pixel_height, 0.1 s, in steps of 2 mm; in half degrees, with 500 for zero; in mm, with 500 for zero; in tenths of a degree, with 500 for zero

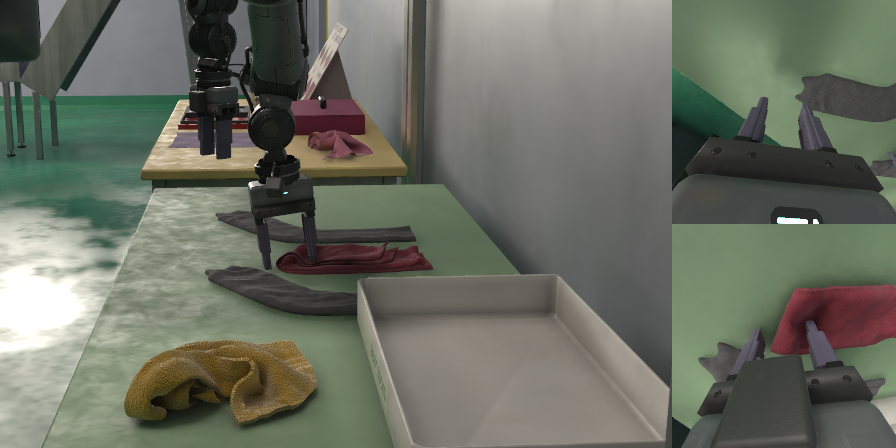R -72 444 1588, 12 99 2, 98 -12 17, 60. L -227 343 1973, 0 100 0, 64 0 -77, 44. Base. Camera 1260, 0 24 97, 100 0 0

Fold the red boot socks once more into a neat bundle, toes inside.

R294257407500500500469 L214150458 B500500500
